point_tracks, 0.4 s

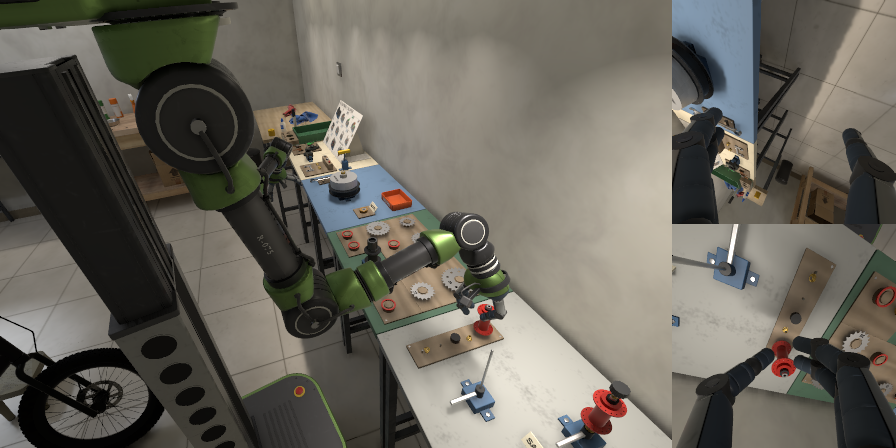R 332 206 765, 11 74 67, -71 -42 57, 20, tips 0 -19 146, 12 18 146, -12 17 146. L -224 -149 1434, 22 46 86, -84 54 -8, 126, tips 0 75 145, 12 -74 147, -12 -74 147. Camera 1620, -8 -82 -56
0: (485.7, 278.6, 0.685)
1: (483.5, 314.9, 0.754)
2: (467.5, 305.3, 0.776)
3: (0.000, -0.019, 0.146)
4: (0.012, 0.018, 0.146)
5: (-0.012, 0.017, 0.146)
10: (274.2, 173.6, 1.330)
11: (270.4, 198.2, 1.429)
12: (298.4, 180.8, 1.440)
13: (0.000, 0.075, 0.145)
14: (0.012, -0.074, 0.147)
15: (-0.012, -0.074, 0.147)

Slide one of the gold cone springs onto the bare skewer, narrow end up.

0: (482.3, 300.9, 0.752)
1: (480.3, 328.7, 0.828)
2: (465.5, 319.5, 0.850)
5: (-0.012, 0.018, 0.146)
10: (274.3, 173.6, 1.331)
11: (270.4, 198.3, 1.429)
12: (298.4, 180.8, 1.440)
